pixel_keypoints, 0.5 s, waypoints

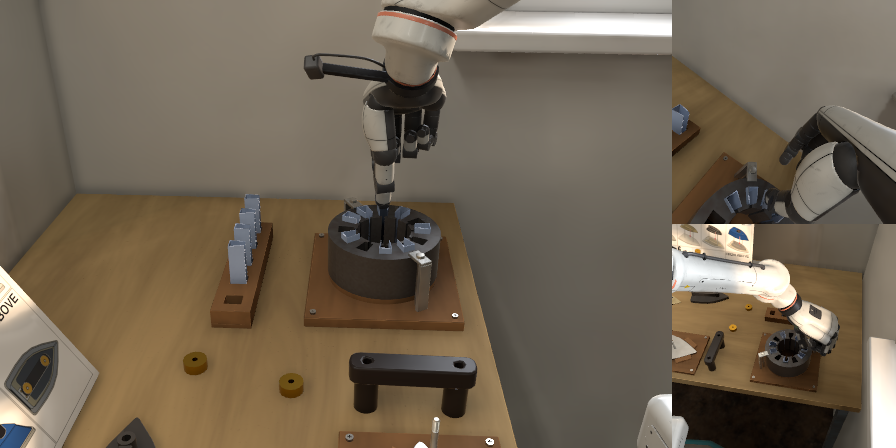R 65 -58 952, -1 87 49, 0 -49 87, 24, tips 21 35 177, 22 99 178, 9 62 105, -14 57 93, -30 56 84. Base. Camera 518, 1 -88 -48

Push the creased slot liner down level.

R547315497546447498544425498t500500500i500500500m500500501r500500500l501500500 B500500500
